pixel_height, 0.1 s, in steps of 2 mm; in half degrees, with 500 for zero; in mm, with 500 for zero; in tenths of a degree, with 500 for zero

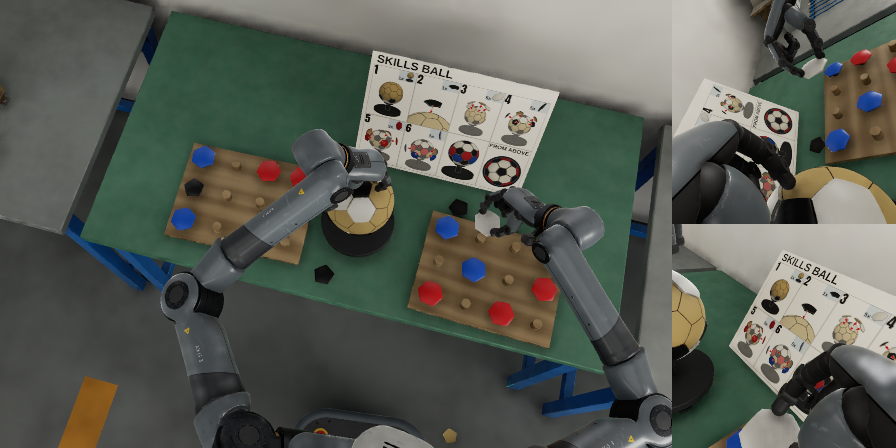R 332 1343 472, -40 91 -10, -24 0 97, 20, tips 16 22 123, 26 72 125, 6 45 64, -14 43 57. L 61 1289 527, -5 100 4, -97 -3 -26, 27, tips 16 -15 123, 26 -74 125, 6 -44 75, -13 -41 67. Base. Camera 2334, 0 95 33, 100 0 0

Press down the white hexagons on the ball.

R491219495500500500485t501507499i500494499m500500500r500500500 L365185521502501504506t500505500i500496500m500500499r500500500 B500500500
